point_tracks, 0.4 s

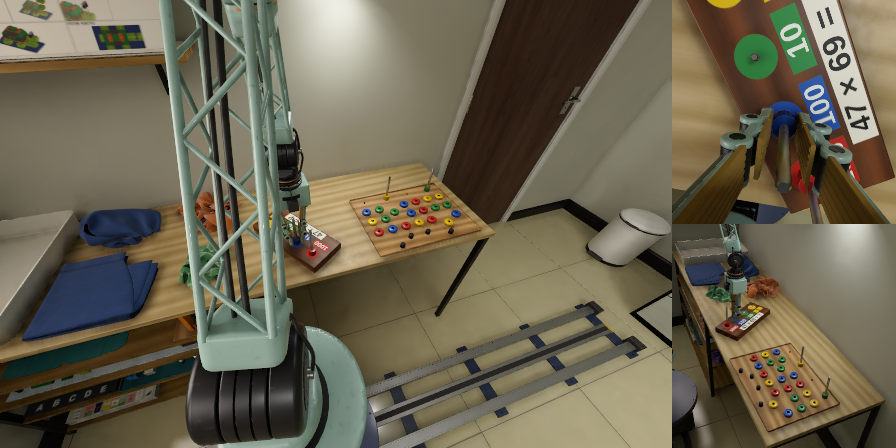R -147 47 903, 0 72 69, 94 -24 25, 27. Base. Head -108 44. Camera 727, 0 -72 -69
0: (291.0, 211.1, 0.820)
1: (288.6, 237.5, 0.897)
2: (301.2, 234.3, 0.909)
base: (0.000, 0.000, 0.000)
head: (-1.883, 0.767)

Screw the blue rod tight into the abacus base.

0: (291.0, 211.0, 0.821)
1: (290.1, 234.4, 0.908)
2: (299.9, 237.0, 0.899)
